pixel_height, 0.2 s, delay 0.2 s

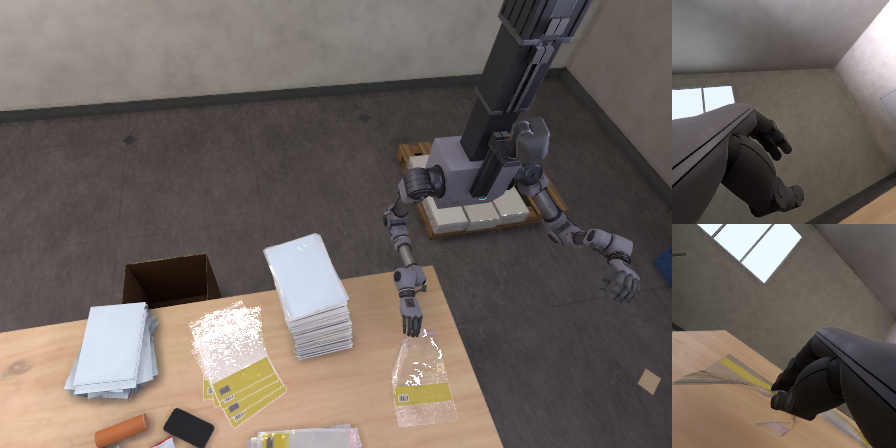R 397 1544 612, 6 70 -71, 7 -72 -69, 0, tips 14 37 125, 21 50 126, 5 49 126, -11 47 122, -28 49 110. L 941 1171 607, -50 45 -74, 2 86 50, 40, tips 15 -19 124, 23 -74 126, 5 -75 125, -13 -75 122, -34 -75 109. Base. Camera 1608, 5 81 59, 100 -6 0

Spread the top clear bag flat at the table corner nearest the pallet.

R414332062500499500500t501509497i500495498m500497498r500500500l500500500 L607294437500500500501t500500500i500500500m500500500r500500500l500500500 B500500500
